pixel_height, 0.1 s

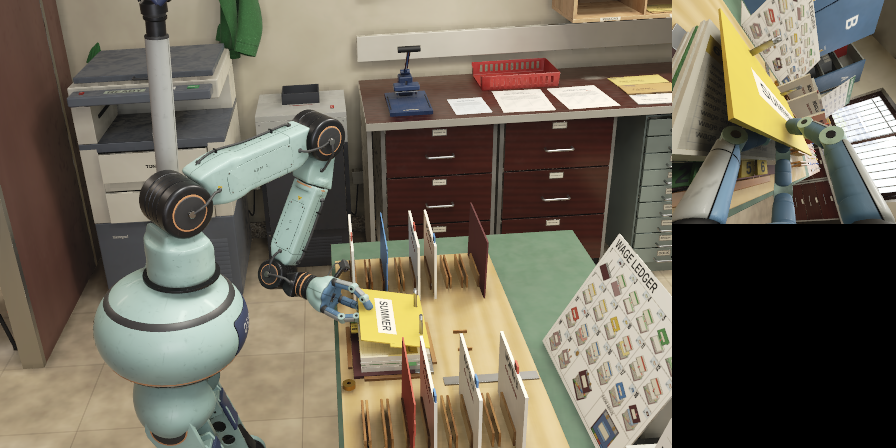R 15 961 1532, 82 10 -56, -40 -60 -70, 2, tips 0 -9 145, 10 5 146, -7 2 145. Base. Camera 1058, -2 44 90, 100 5 0

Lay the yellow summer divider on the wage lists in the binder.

R365309097500500500512t500493502i503503500m494505501 B500500500
